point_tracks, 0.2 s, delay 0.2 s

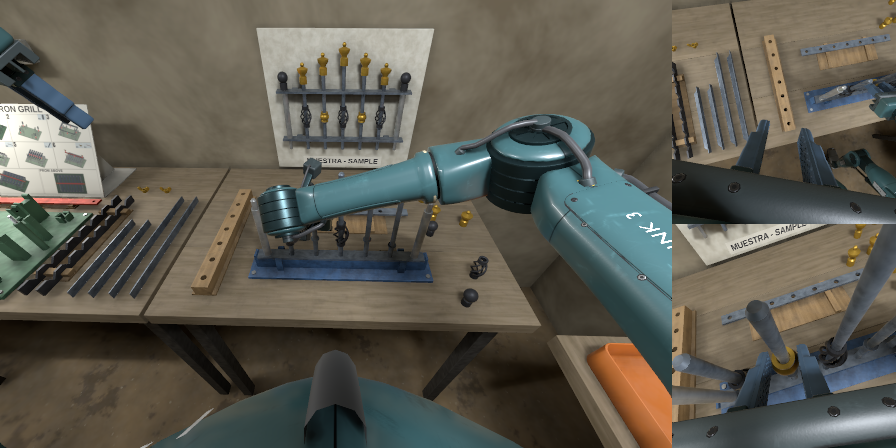R -51 -14 575, 11 1 99, 99 9 -12, 30. L -376 -154 370, 19 39 90, 90 31 -32, 33. Base. Head 0 43. Camera 563, 0 -73 -69
0: (297.8, 214.0, 0.456)
1: (300.7, 215.6, 0.578)
2: (323.0, 217.6, 0.572)
10: (-62.7, 22.5, 0.262)
11: (80.5, 117.4, 0.362)
12: (58.9, 110.9, 0.379)
base: (0.000, 0.000, 0.000)
head: (-0.002, 0.755)

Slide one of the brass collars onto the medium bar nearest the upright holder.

0: (299.8, 230.6, 0.483)
1: (308.4, 229.4, 0.603)
2: (316.9, 230.3, 0.601)
10: (-63.4, 22.1, 0.262)
11: (80.3, 117.1, 0.361)
12: (58.7, 110.6, 0.378)
